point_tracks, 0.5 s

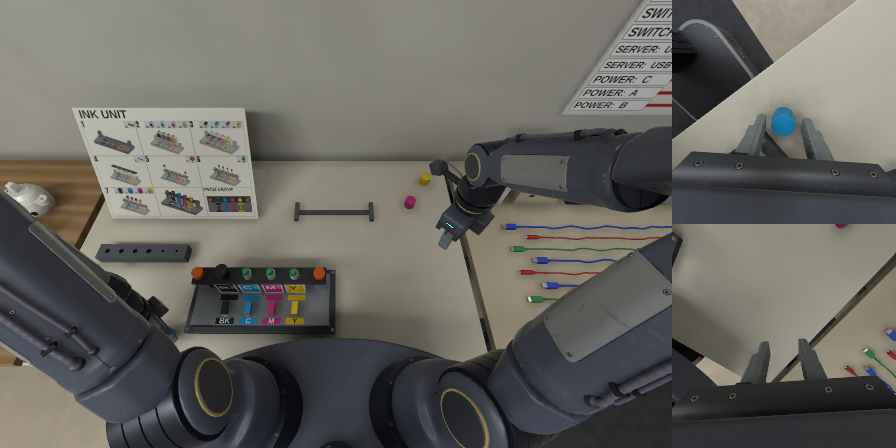R 245 28 662, 0 54 84, 73 -58 37, 35. L -386 242 695, 0 54 84, -77 -54 35, 44. Base. Head 0 57. Camera 1545, 0 -54 -84
0: (469.9, 202.6, 0.562)
1: (441.8, 243.8, 0.652)
2: (457.0, 228.5, 0.673)
10: (133.9, 315.2, 0.594)
11: (155.3, 321.5, 0.706)
12: (171.7, 340.3, 0.683)
base: (0.000, 0.000, 0.000)
head: (-0.002, 0.999)

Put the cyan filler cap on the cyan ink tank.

0: (469.9, 202.6, 0.562)
1: (441.8, 243.9, 0.652)
2: (457.1, 228.6, 0.673)
10: (136.1, 316.9, 0.599)
11: (162.0, 328.4, 0.705)
12: (168.1, 335.4, 0.696)
